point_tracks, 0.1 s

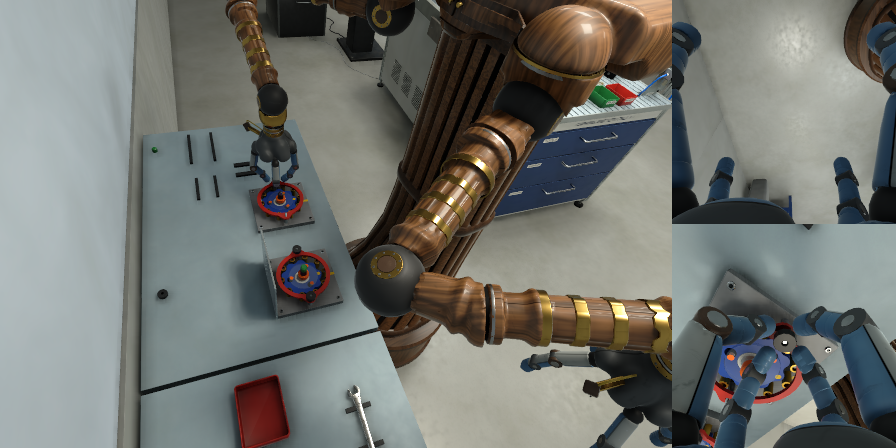R -197 -152 1208, -10 64 77, 98 -6 17, 33, tips 0 -26 178, 26 0 179, 0 26 179, -27 0 179. L 447 308 650, -9 64 76, -85 -45 28, 195, tips 0 110 179, 110 0 179, 0 -110 179, -110 0 179. Base. Camera 1763, 9 -64 -77
0: (273.3, 147.0, 1.116)
1: (266.2, 176.5, 1.203)
2: (282.6, 175.9, 1.212)
3: (0.000, -0.026, 0.178)
4: (0.026, 0.000, 0.179)
5: (0.000, 0.026, 0.179)
6: (-0.027, 0.000, 0.179)
10: (639.7, 376.9, 0.558)
11: (529.4, 364.6, 0.680)
12: (657.3, 436.6, 0.620)
13: (0.000, 0.110, 0.179)
14: (0.110, 0.000, 0.179)
15: (0.000, -0.110, 0.179)
16: (-0.110, 0.000, 0.179)
base: (0.000, 0.000, 0.000)

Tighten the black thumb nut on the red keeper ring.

0: (273.0, 146.8, 1.115)
1: (266.9, 178.8, 1.196)
2: (281.2, 173.4, 1.219)
4: (0.026, 0.000, 0.178)
6: (-0.027, 0.000, 0.178)
10: (639.7, 377.1, 0.558)
11: (529.4, 364.8, 0.680)
12: (657.2, 436.8, 0.620)
